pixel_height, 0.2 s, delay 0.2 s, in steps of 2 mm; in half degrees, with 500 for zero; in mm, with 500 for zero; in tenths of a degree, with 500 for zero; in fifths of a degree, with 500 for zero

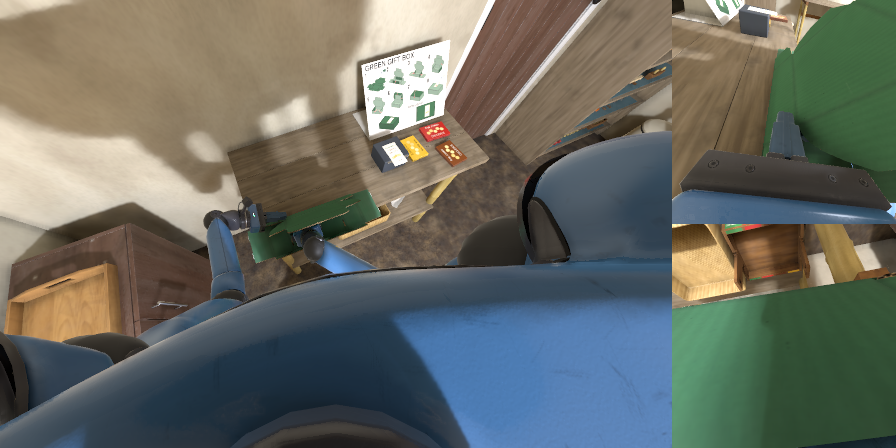R -131 814 342, -31 70 64, -90 0 -43, 83. L -204 771 361, 86 42 29, 32 0 -95, 0. Base. Head -16 67. Camera 1635, 0 92 39, 100 0 0

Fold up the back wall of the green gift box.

R305224411497506499500 L277205421501474498501 B500500500
